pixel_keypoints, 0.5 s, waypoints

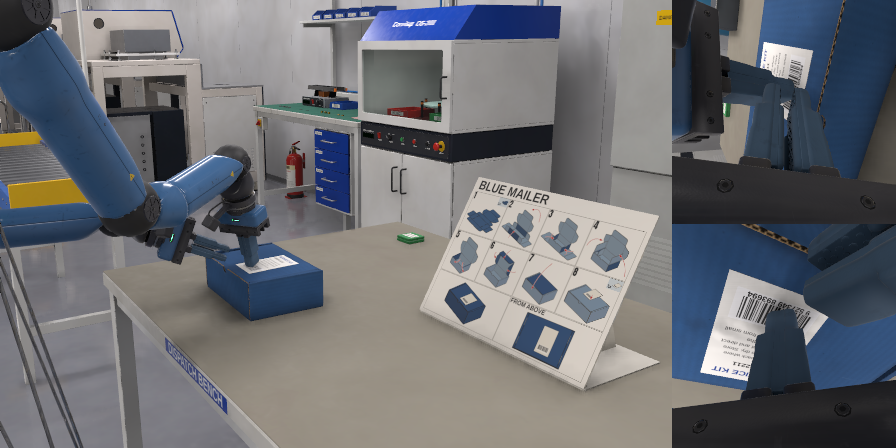R -180 75 1552, 13 88 46, -90 -9 43, 0. L -237 59 1512, 90 32 29, -34 94 3, 9. Base. Camera 1342, -1 -97 -24

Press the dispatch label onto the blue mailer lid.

R406459496428537491403532501 L319489501369539501381493500 B500500500
